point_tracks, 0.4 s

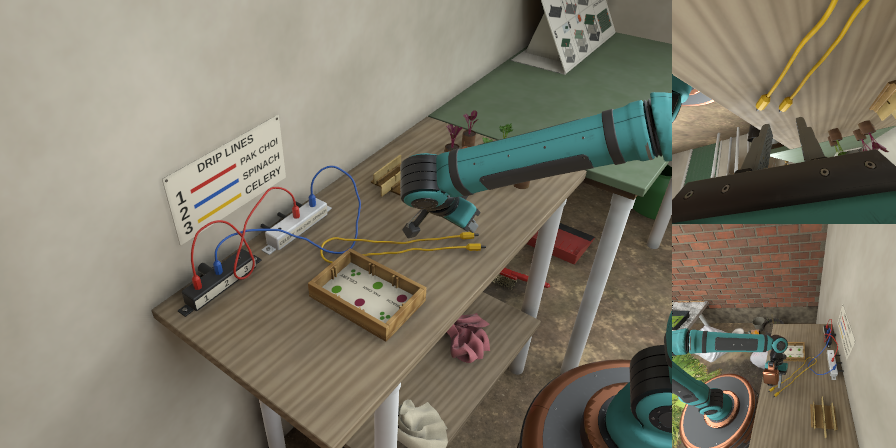R 269 -4 1258, 49 32 81, -67 -45 59, 34. Camera 863, -4 -78 -63
0: (443.1, 200.7, 1.161)
1: (473.3, 226.8, 1.242)
2: (452.9, 215.2, 1.274)

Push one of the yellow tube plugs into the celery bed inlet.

0: (441.4, 198.8, 1.175)
1: (477.2, 236.2, 1.227)
2: (465.8, 220.6, 1.268)
